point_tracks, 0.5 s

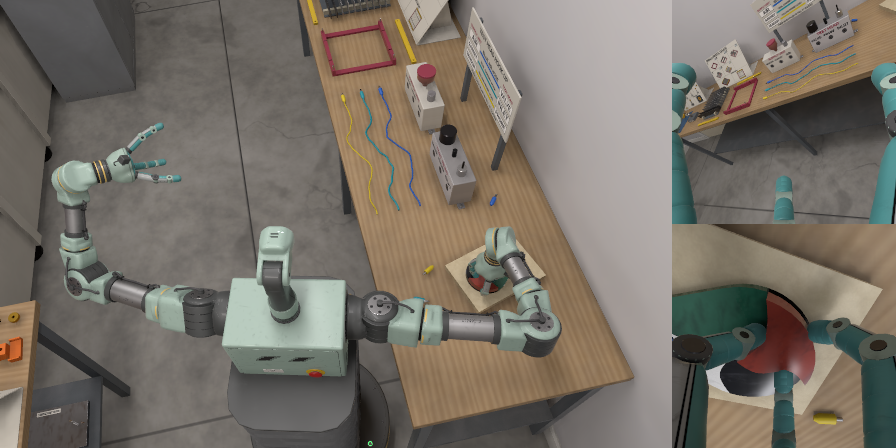R 451 174 1663, 5 53 84, -96 26 -11, 40, tips 0 -25 146, 26 15 146, -25 14 146. L -460 -183 1478, 86 -29 42, 47 77 -42, 142, tips 0 82 147, 71 -41 147, -71 -41 147. Base. Camera 1575, -5 -52 -85
0: (491.3, 261.7, 1.562)
1: (492.8, 277.8, 1.666)
2: (474.5, 283.1, 1.660)
3: (0.000, -0.025, 0.146)
4: (0.026, 0.015, 0.146)
5: (-0.025, 0.014, 0.146)
10: (118.9, 166.3, 1.427)
11: (175.0, 177.3, 1.443)
12: (154.4, 134.0, 1.512)
13: (0.000, 0.082, 0.147)
14: (0.071, -0.041, 0.147)
15: (-0.071, -0.041, 0.147)
base: (0.000, 0.000, 0.000)

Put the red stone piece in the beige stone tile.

0: (489.8, 266.2, 1.557)
1: (490.6, 278.9, 1.665)
2: (476.7, 283.3, 1.663)
3: (0.000, -0.016, 0.143)
4: (0.014, 0.009, 0.142)
5: (-0.013, 0.007, 0.141)
10: (118.9, 166.3, 1.427)
11: (174.9, 177.3, 1.443)
12: (154.4, 134.0, 1.512)
